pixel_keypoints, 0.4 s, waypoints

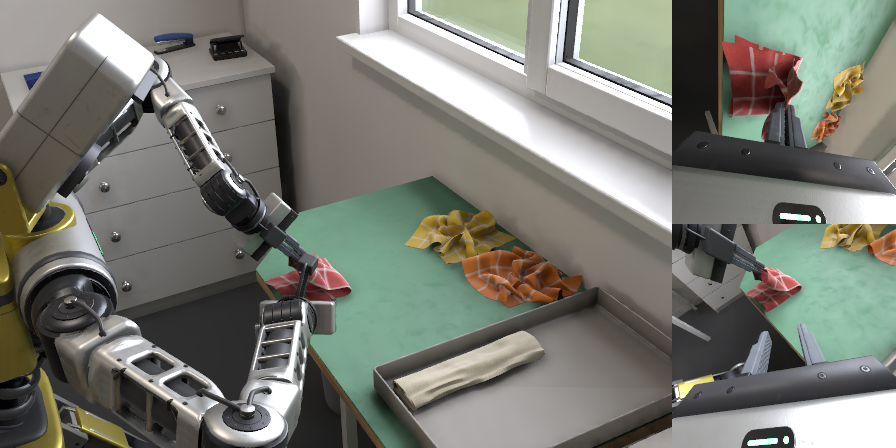R -47 143 1290, 10 3 100, 100 0 -10, 38. L -71 54 1480, 58 51 64, 66 -75 0, 3. Base. Camera 875, -5 -86 -50

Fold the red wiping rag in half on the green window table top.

R459639500 L416500501462540501456551501 B500500500
